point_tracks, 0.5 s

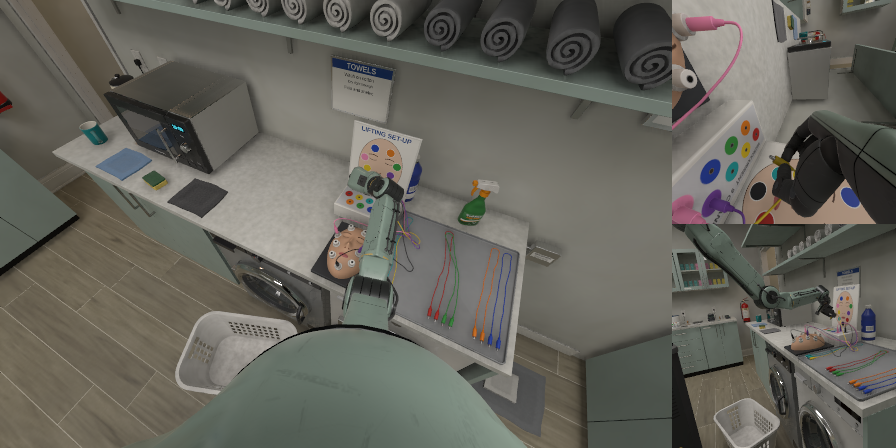R 117 -150 1053, 34 -11 93, -87 -41 27, 0, tips 23 45 128, 25 68 131, 8 54 76, -13 51 68. Base. Camera 911, 0 -61 -80
0: (357.3, 183.1, 0.941)
1: (368.0, 184.7, 1.051)
2: (363.3, 182.8, 1.056)
3: (0.023, 0.045, 0.128)
4: (0.025, 0.068, 0.131)
5: (0.008, 0.054, 0.076)
6: (-0.013, 0.051, 0.068)
base: (0.000, 0.000, 0.000)

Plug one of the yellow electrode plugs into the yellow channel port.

0: (351.3, 187.6, 1.008)
1: (363.2, 185.4, 1.113)
2: (358.7, 183.5, 1.118)
3: (0.025, 0.063, 0.118)
4: (0.029, 0.047, 0.116)
6: (-0.014, 0.051, 0.067)
